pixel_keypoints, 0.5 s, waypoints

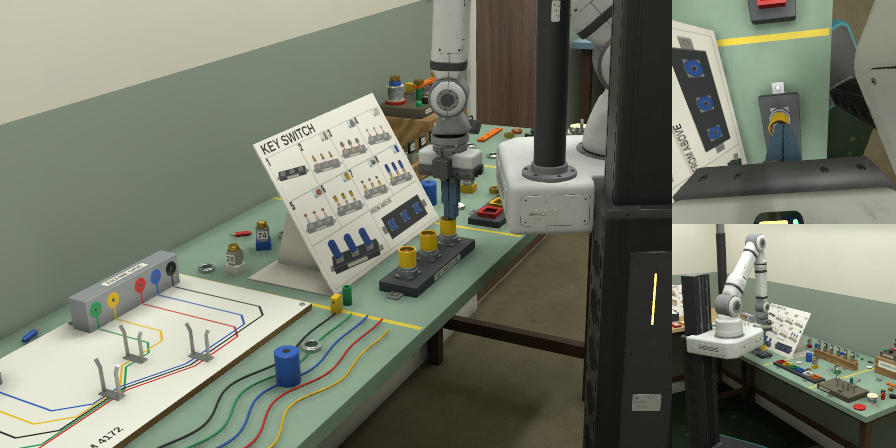R 219 -25 1724, 6 93 35, 85 14 -52, 1. Base. Camera 683, -6 -93 -35

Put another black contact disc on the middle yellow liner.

R612388500605478502621481498
